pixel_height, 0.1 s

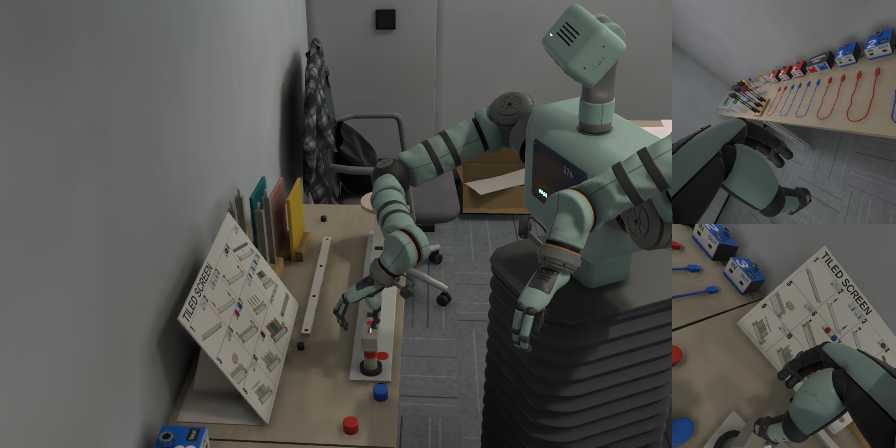R 7 984 1316, 0 100 0, -100 0 5, 46, tips 13 10 104, 17 69 105, 3 69 105. L 267 770 986, -1 100 0, 59 1 80, 35, tips 13 -16 104, 18 -63 105, 4 -63 105. Base. Camera 1146, -2 49 87, 100 4 0

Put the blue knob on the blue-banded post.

R367346117500502500501t500500500i500500500m500500500 L528335377500500500499t500501500m500500500 B500500500
